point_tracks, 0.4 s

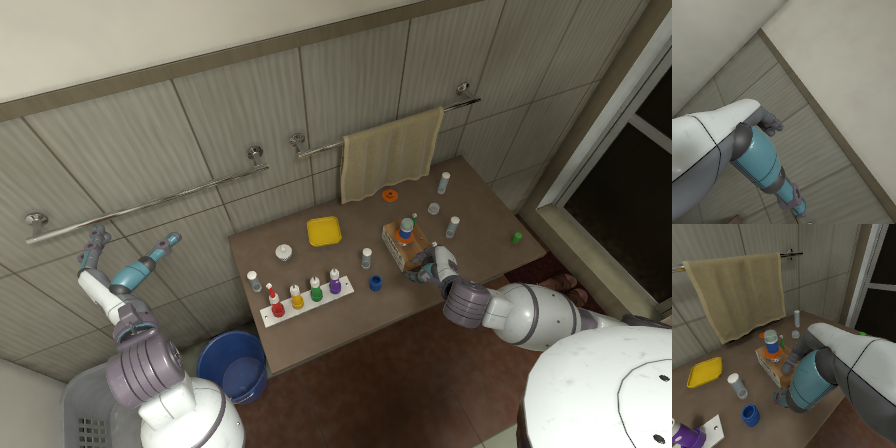R 218 120 1066, -49 21 85, 51 -72 47, 16, tips 21 33 153, 23 84 155, 8 55 93. L -367 26 700, 11 -75 65, 99 6 -11, 119, tips 21 13 152, 30 -130 154, 6 -130 154. Base. Camera 1106, -2 -57 -82
0: (444.6, 260.6, 0.965)
1: (410.5, 271.2, 1.058)
2: (415.8, 261.3, 1.075)
3: (0.021, 0.033, 0.153)
4: (0.023, 0.084, 0.155)
5: (0.008, 0.055, 0.093)
10: (100.8, 294.3, 0.622)
11: (170.3, 239.4, 0.693)
12: (99.0, 234.6, 0.708)
13: (0.021, 0.013, 0.152)
14: (0.030, -0.130, 0.154)
15: (0.006, -0.130, 0.154)
base: (0.000, 0.000, 0.000)

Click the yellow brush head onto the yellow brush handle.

0: (476.3, 263.3, 0.999)
1: (439.9, 269.6, 1.095)
2: (445.8, 260.7, 1.111)
10: (101.0, 294.1, 0.623)
11: (170.4, 239.2, 0.693)
12: (99.1, 234.5, 0.708)
